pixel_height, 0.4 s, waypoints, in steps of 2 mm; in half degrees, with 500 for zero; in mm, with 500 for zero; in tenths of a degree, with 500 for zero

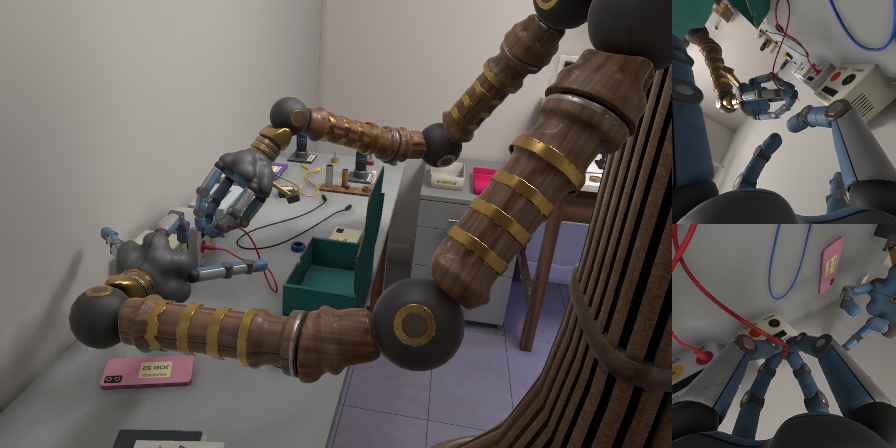R -228 515 1085, -52 71 -48, -67 -69 -28, 10, tips 0 -13 179, 15 1 178, 1 16 180, -14 -1 179. L -243 487 939, 15 12 98, -10 99 -10, 17, tips 0 18 163, 144 0 159, 0 -18 163, -140 0 163. Base. Camera 1465, 2 42 91, 100 -5 0

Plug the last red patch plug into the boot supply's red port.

R202237460518506501490t500519489i475499484m499473482r527501482 L176248492486514504501t500500500i501500499m500500500r494500494 B500500500
